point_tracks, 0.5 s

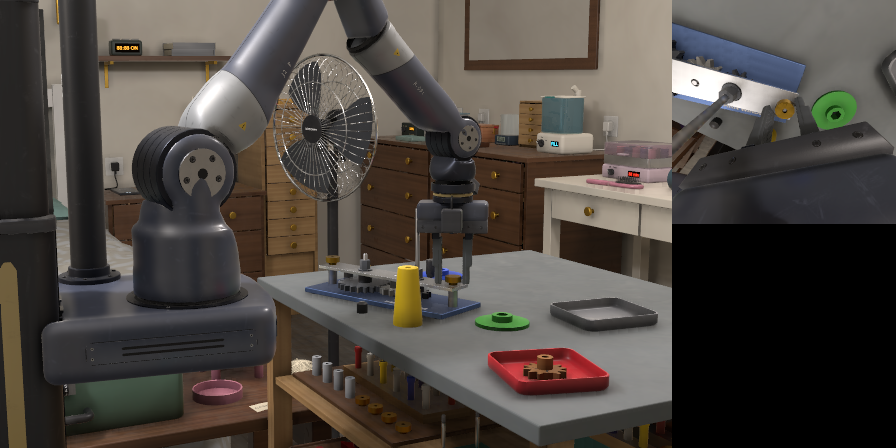R 188 84 1567, 1 99 15, 99 1 -16, 33. Base. Camera 389, -1 -99 -16
0: (451.8, 201.1, 1.549)
1: (434.8, 274.4, 1.571)
2: (467.8, 275.1, 1.563)
base: (0.000, 0.000, 0.000)

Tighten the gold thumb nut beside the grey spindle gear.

0: (451.6, 201.5, 1.548)
1: (447.5, 276.1, 1.560)
2: (455.3, 274.2, 1.574)
